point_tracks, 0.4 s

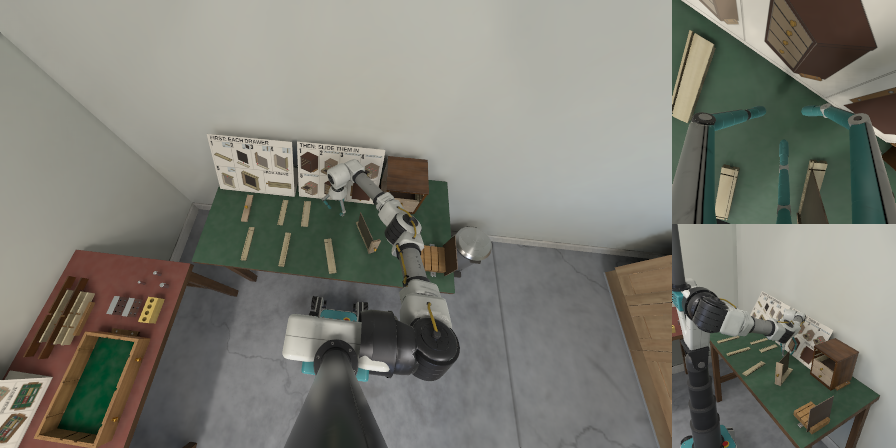R 8 -84 1278, 0 40 92, 100 6 -3, 63, tips 0 -38 199, 33 19 199, -32 19 199. Base. Camera 1180, 0 -40 -92
0: (336.7, 195.2, 1.168)
1: (328.7, 206.4, 1.279)
2: (344.5, 207.3, 1.277)
3: (0.000, -0.038, 0.199)
4: (0.033, 0.019, 0.199)
5: (-0.032, 0.019, 0.199)
base: (0.000, 0.000, 0.000)

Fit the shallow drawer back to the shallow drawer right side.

0: (337.4, 195.4, 1.167)
1: (329.2, 206.4, 1.278)
2: (345.1, 207.4, 1.277)
4: (0.032, 0.019, 0.199)
base: (0.000, 0.011, 0.000)
